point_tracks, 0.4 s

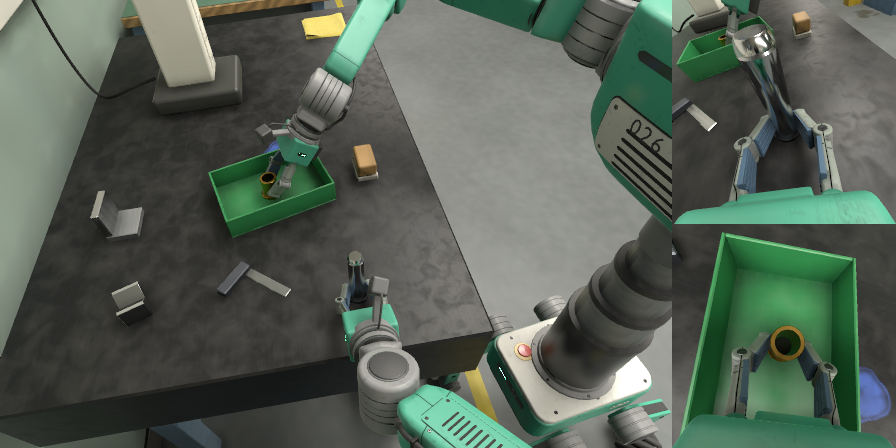R -130 -81 870, -51 68 53, -31 -72 62, 34. L 36 109 700, -12 -40 91, 98 -17 5, 25. Camera 637, -7 -63 -77
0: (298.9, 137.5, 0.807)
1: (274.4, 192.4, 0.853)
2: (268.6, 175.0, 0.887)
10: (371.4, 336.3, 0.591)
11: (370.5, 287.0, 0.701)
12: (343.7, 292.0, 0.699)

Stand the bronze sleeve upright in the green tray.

0: (299.0, 138.4, 0.808)
1: (275.8, 196.7, 0.848)
2: (267.7, 172.4, 0.895)
10: (372.0, 336.1, 0.590)
11: (378.5, 285.4, 0.701)
12: (336.6, 293.2, 0.698)
